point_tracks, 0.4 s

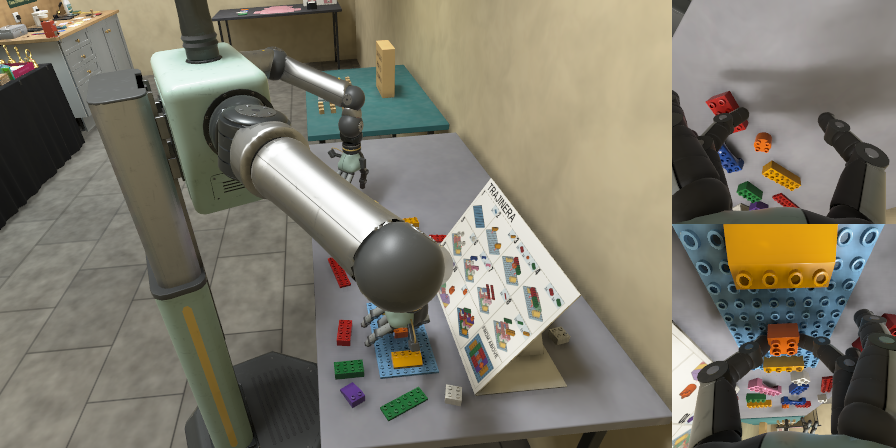R 149 241 1005, -1 58 82, -99 12 -9, 25, tips 0 -23 143, 23 79 144, 0 20 145, -23 79 144. L 59 -113 1462, 6 82 57, 68 -45 58, 76, tips 0 48 145, 23 -102 129, 0 -46 146, -23 -101 131. Base. Camera 1558, -6 -82 -57
0: (406.3, 305.0, 0.907)
1: (408.4, 325.6, 1.007)
2: (389.6, 328.3, 1.002)
3: (0.000, -0.023, 0.143)
4: (0.023, 0.079, 0.144)
5: (0.000, 0.020, 0.145)
6: (-0.023, 0.079, 0.144)
10: (351.1, 157.3, 1.393)
11: (361.5, 183.7, 1.490)
12: (342.9, 195.4, 1.434)
13: (0.000, 0.048, 0.145)
14: (0.023, -0.102, 0.129)
15: (0.000, -0.046, 0.146)
16: (-0.023, -0.101, 0.131)
base: (0.000, 0.000, 0.000)

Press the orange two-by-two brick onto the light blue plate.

0: (405.1, 310.2, 0.912)
1: (404.2, 330.6, 1.011)
2: (391.8, 332.4, 1.008)
3: (0.000, 0.002, 0.133)
4: (0.023, 0.078, 0.145)
5: (0.000, -0.017, 0.126)
6: (-0.023, 0.078, 0.145)
10: (351.1, 157.3, 1.393)
11: (361.5, 183.8, 1.490)
12: (342.9, 195.4, 1.434)
14: (0.023, -0.102, 0.130)
15: (0.000, -0.047, 0.146)
16: (-0.023, -0.104, 0.128)
